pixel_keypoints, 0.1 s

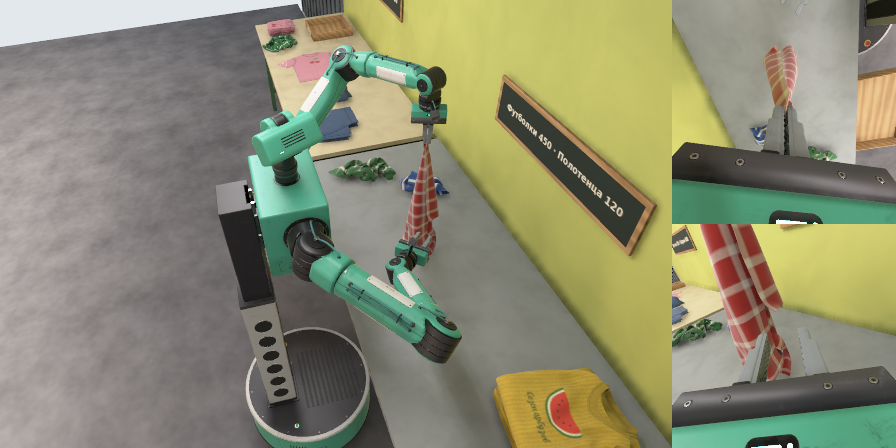R 309 48 1710, 52 -52 68, 86 31 -41, 33. L 303 -280 1601, 7 73 68, -99 -5 16, 2. Base. Camera 2297, -6 -73 -68

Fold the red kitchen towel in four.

R572546501579514501593521501 L592325500587373499591373500 B500500500
